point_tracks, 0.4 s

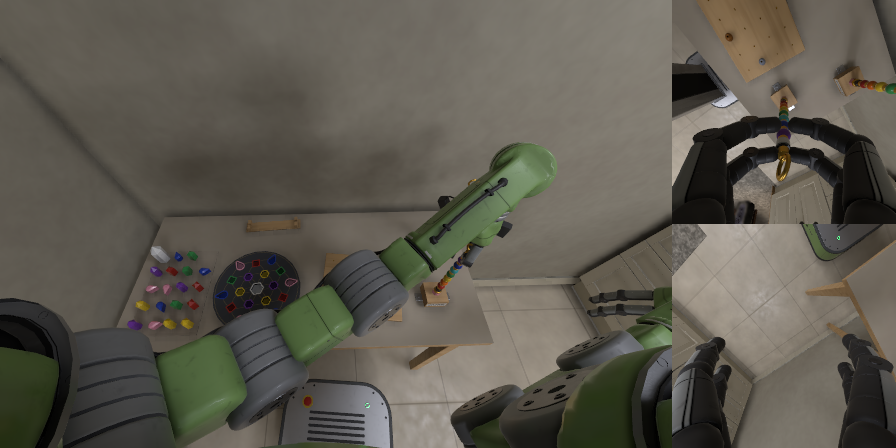R 646 218 574, 0 58 81, -83 -46 33, 126, tips 18 -74 147, 18 74 147, -18 74 147, -18 -74 147. L 287 61 618, 0 58 81, 56 -67 48, 6, tips 18 11 131, 18 -11 131, -18 -13 131, -18 12 131. Base. Camera 814, 0 -58 -81
0: (694.7, 305.7, 0.476)
1: (676.1, 344.6, 0.549)
2: (594.9, 305.2, 0.598)
3: (0.018, -0.074, 0.147)
4: (0.018, 0.074, 0.147)
5: (-0.018, 0.074, 0.147)
6: (-0.018, -0.074, 0.147)
10: (481.4, 218.6, 0.521)
11: (460.2, 245.4, 0.625)
12: (456.5, 253.4, 0.612)
13: (0.018, 0.011, 0.131)
14: (0.018, -0.011, 0.131)
15: (-0.018, -0.013, 0.131)
16: (-0.018, 0.012, 0.131)
base: (0.000, 0.000, 0.000)

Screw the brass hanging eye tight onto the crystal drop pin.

0: (694.8, 305.7, 0.476)
1: (676.2, 344.6, 0.549)
2: (595.0, 305.2, 0.598)
10: (485.5, 215.7, 0.526)
11: (467.3, 245.5, 0.625)
12: (456.8, 247.4, 0.622)
13: (0.018, 0.013, 0.131)
14: (0.018, -0.012, 0.131)
15: (-0.018, -0.007, 0.127)
16: (-0.018, 0.007, 0.129)
